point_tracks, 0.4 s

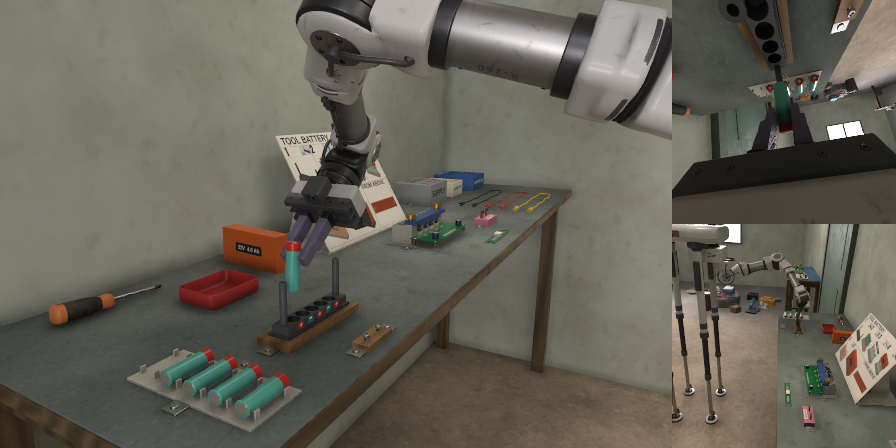R -55 44 733, -40 77 -49, 85 12 -52, 20. Base. Camera 323, -1 -98 -22
0: (330.7, 191.3, 0.791)
1: (285.4, 251.5, 0.743)
2: (307.8, 255.6, 0.722)
base: (0.000, 0.000, 0.000)

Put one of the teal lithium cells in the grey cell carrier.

0: (331.5, 215.2, 0.799)
1: (288.0, 275.9, 0.747)
2: (305.0, 279.6, 0.731)
